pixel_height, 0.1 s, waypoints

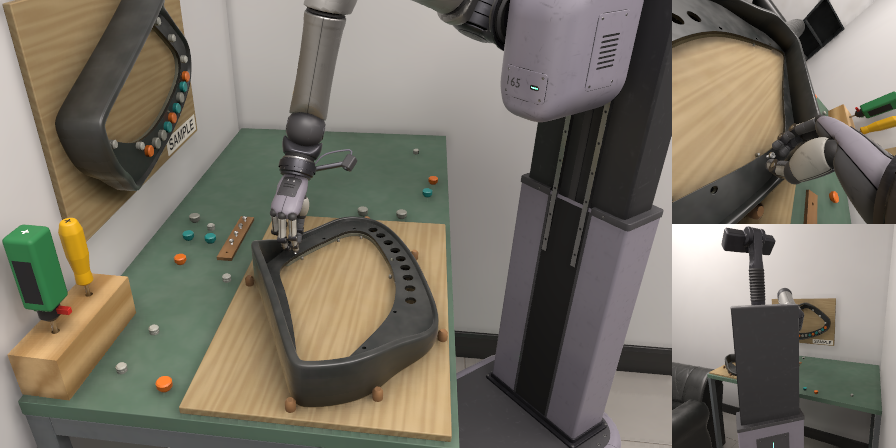R -80 536 890, 0 100 0, -34 0 -94, 13, tips 12 26 104, 20 52 105, 6 52 105, -8 34 55. Base. Camera 583, -1 49 87, 100 1 0

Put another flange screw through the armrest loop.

R284223079500500499499t500500500i500501500m500499500 B500500500
